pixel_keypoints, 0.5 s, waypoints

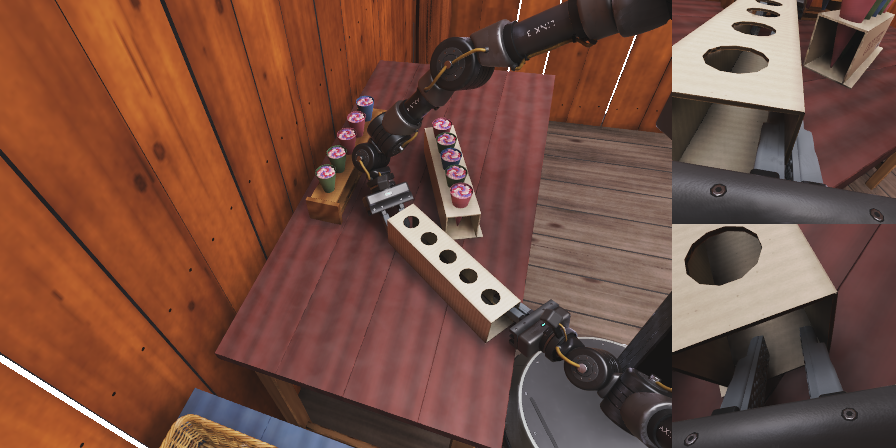R 160 28 1119, 35 93 -2, -93 35 -15, 27. L 342 155 945, -49 -46 74, 84 -46 28, 2. Base. Camera 899, -12 -65 -75

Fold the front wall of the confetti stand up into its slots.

R548451504573514506555524506 L710663497665605497659610499 B500500500
